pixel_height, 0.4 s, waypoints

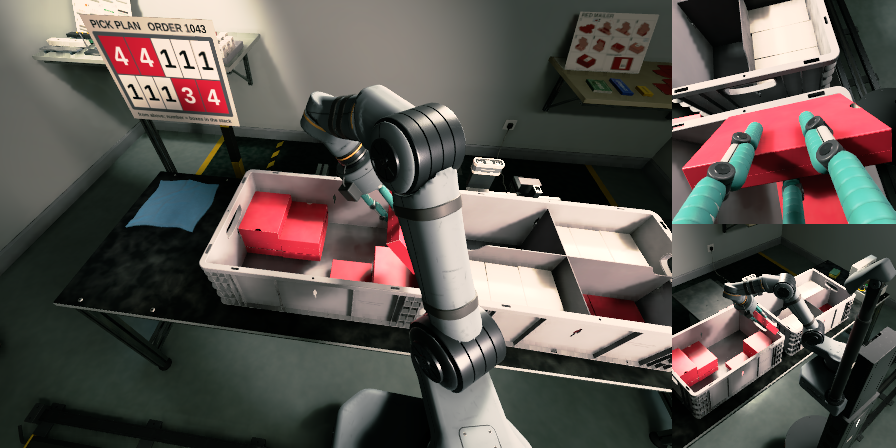R 155 521 480, 59 81 -8, 27 -29 -92, 45. Base. Head 10 49. Camera 871, 0 75 66, 100 0 0

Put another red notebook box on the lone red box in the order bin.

R402216350500500500469 B498582500
